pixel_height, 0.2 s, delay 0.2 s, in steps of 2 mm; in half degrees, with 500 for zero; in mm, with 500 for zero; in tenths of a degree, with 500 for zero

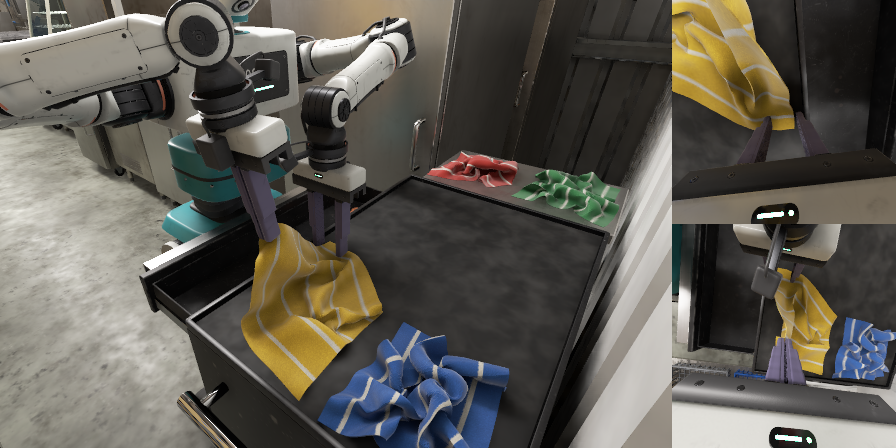R -97 286 445, 15 98 11, 79 -5 -61, 2. L -11 409 586, 2 100 0, -79 2 62, 45. Base. Camera 1382, 0 53 85, 100 0 0

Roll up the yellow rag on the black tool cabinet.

R267229548500500500498 L331245485500500500481 B500500500
